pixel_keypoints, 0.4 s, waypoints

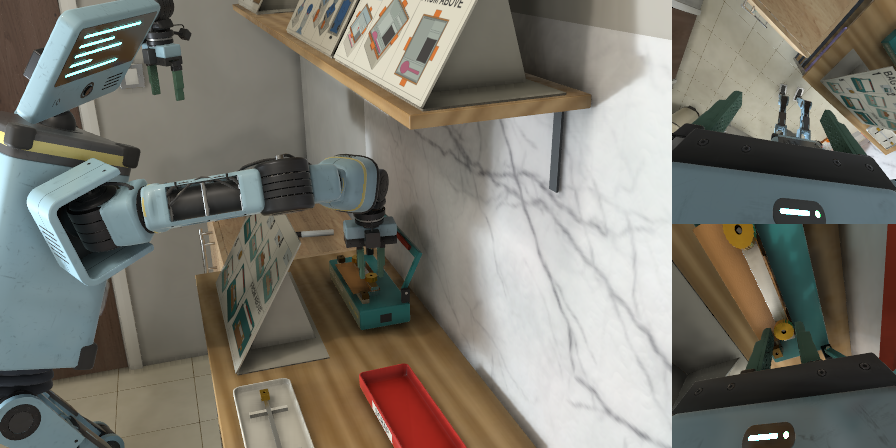R 79 106 1580, 5 92 38, 99 -9 8, 31. L -425 -331 1781, 5 92 38, 67 25 -70, 110. Base. Camera 799, -5 -92 -38

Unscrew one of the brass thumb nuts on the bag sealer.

R532500502523572506545574497 L325230500 B500500500
